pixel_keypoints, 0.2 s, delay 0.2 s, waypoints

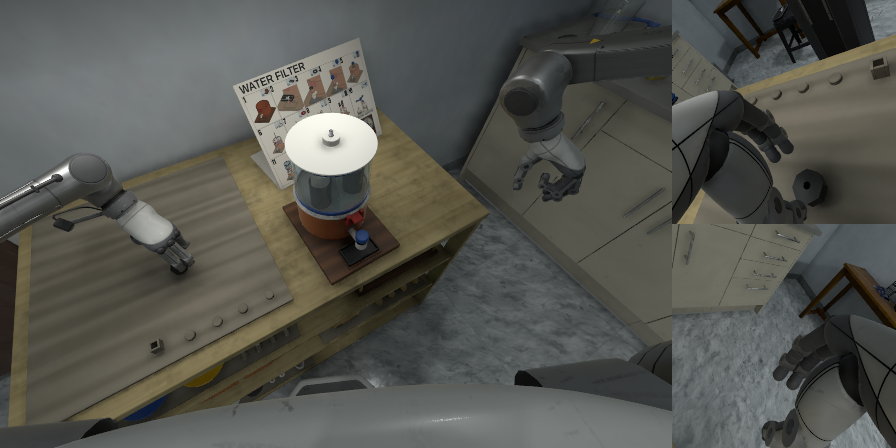R 419 -76 611, 0 57 82, 91 34 -24, 42, tips 14 22 134, 26 79 135, 7 80 135, -11 44 71. L -381 80 675, 1 56 83, -89 -38 27, 49, tips 13 -19 134, 25 -84 135, 7 -84 135, -11 -44 71. Base. Head -6 56. Camera 667, 0 -56 -83

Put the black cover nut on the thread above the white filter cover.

R733378501679438502713453500t500500500m500500500r500499499 L309512509325543509348563507t500500500i500500500m500500500r500501499 B500500500 E500500
